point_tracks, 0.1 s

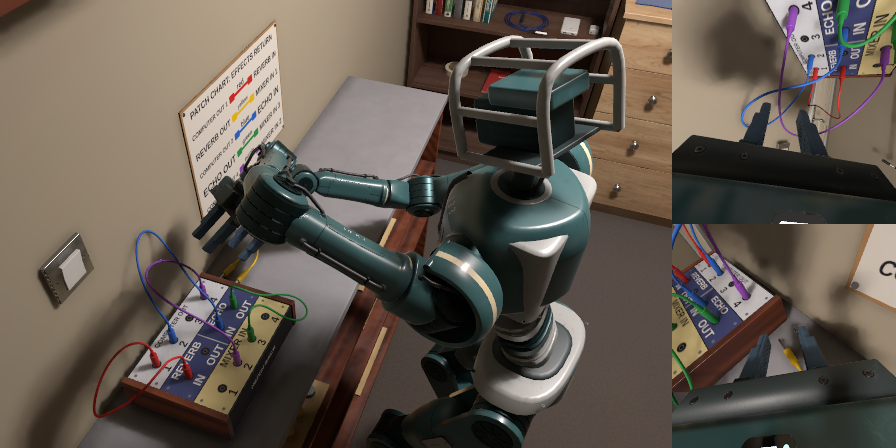R -217 56 1368, -68 73 6, -56 -57 60, 39. L -254 30 1181, -68 73 6, 56 57 -60, 36. Base. Camera 1078, -1 -72 -69
0: (274.1, 208.6, 1.360)
1: (244.5, 255.8, 1.350)
2: (232.4, 240.3, 1.386)
10: (245.2, 193.1, 1.174)
11: (210.1, 247.3, 1.164)
12: (197.5, 230.4, 1.198)
base: (0.000, 0.000, 0.000)

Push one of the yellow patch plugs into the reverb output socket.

0: (275.6, 219.6, 1.382)
1: (246.5, 266.1, 1.372)
2: (234.5, 250.7, 1.408)
10: (245.7, 193.0, 1.173)
11: (210.6, 247.1, 1.164)
12: (198.1, 230.0, 1.198)
